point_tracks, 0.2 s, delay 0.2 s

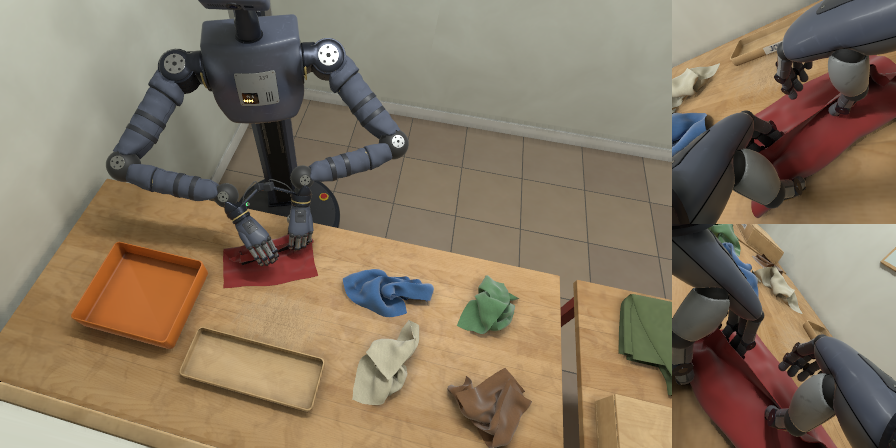R -212 90 1331, 20 70 68, 61 45 -65, 48, tips 15 16 124, 21 79 126, 4 79 125, -13 79 121, -28 80 109. L -144 52 1386, -20 55 81, -11 -84 53, 36, tips 20 -20 125, 21 -73 126, 4 -69 126, -12 -65 121, -28 -65 109. Base. Camera 1219, -1 -53 -85
0: (254.9, 225.1, 1.249)
1: (262.2, 246.5, 1.353)
2: (273.3, 257.2, 1.309)
3: (0.015, 0.016, 0.124)
4: (0.021, 0.079, 0.126)
5: (0.004, 0.079, 0.125)
6: (-0.013, 0.079, 0.121)
7: (-0.028, 0.080, 0.109)
10: (295.7, 218.7, 1.288)
11: (290.5, 231.6, 1.401)
12: (291.5, 246.4, 1.371)
13: (0.020, -0.020, 0.125)
14: (0.021, -0.073, 0.126)
15: (0.004, -0.069, 0.126)
16: (-0.012, -0.065, 0.121)
17: (-0.028, -0.065, 0.109)
base: (0.000, 0.000, 0.000)

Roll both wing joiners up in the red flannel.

0: (255.5, 230.9, 1.240)
1: (262.8, 252.0, 1.344)
2: (273.9, 263.0, 1.300)
10: (295.7, 218.8, 1.289)
11: (290.7, 233.7, 1.397)
12: (291.4, 244.5, 1.375)
13: (0.017, -0.041, 0.119)
14: (0.021, -0.057, 0.122)
15: (0.004, -0.063, 0.124)
16: (-0.012, -0.064, 0.121)
